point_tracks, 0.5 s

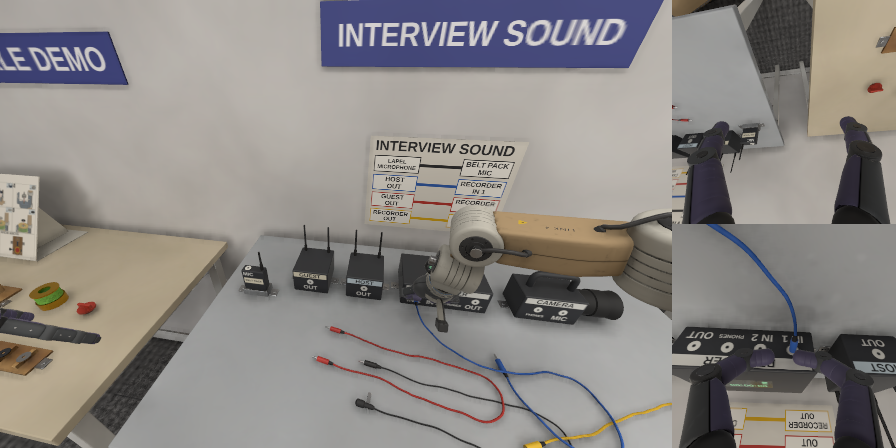R 217 186 633, 8 48 88, -99 -8 13, 19, tips 0 -18 129, 0 17 130. L -453 166 414, 13 48 87, -96 -14 22, 126, tips 0 75 146, 0 -74 147. Base. Head -5 32. Camera 560, 0 -85 -53
0: (436.6, 285.8, 0.528)
1: (431.6, 299.6, 0.630)
2: (415.4, 297.7, 0.636)
3: (0.000, -0.018, 0.129)
4: (0.000, 0.017, 0.130)
10: (-54.0, 313.3, 0.310)
11: (22.2, 316.2, 0.431)
12: (87.7, 337.2, 0.398)
13: (0.000, 0.075, 0.146)
14: (0.000, -0.074, 0.147)
base: (0.000, 0.000, 0.000)
head: (-0.087, 0.558)

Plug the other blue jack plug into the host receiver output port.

0: (514.0, 317.1, 0.456)
1: (491.0, 326.8, 0.560)
2: (472.9, 325.9, 0.562)
10: (-53.3, 313.0, 0.310)
11: (22.7, 316.0, 0.430)
12: (88.3, 337.0, 0.398)
